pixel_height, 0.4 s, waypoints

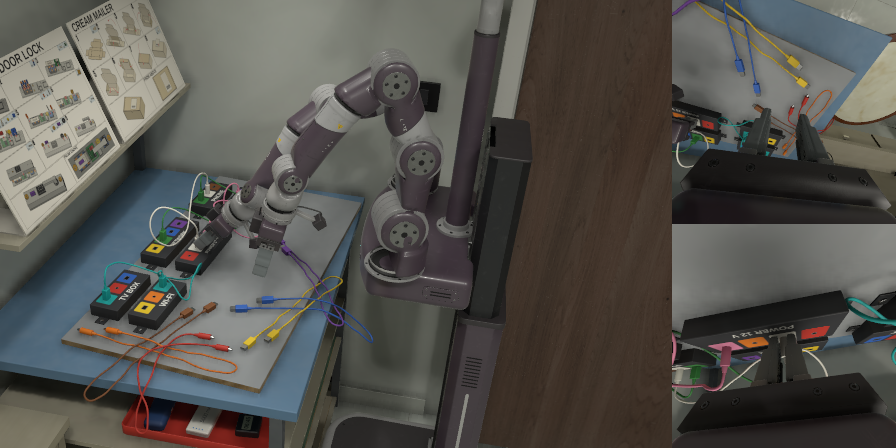R -282 1009 1588, -64 74 19, -28 1 -96, 11. L -106 871 1294, -24 97 3, -10 0 -100, 36. Base. Camera 1074, 3 51 86, 100 -6 0

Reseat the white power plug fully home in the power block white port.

R205237078500500500510 L262267184495521477500 B500500500
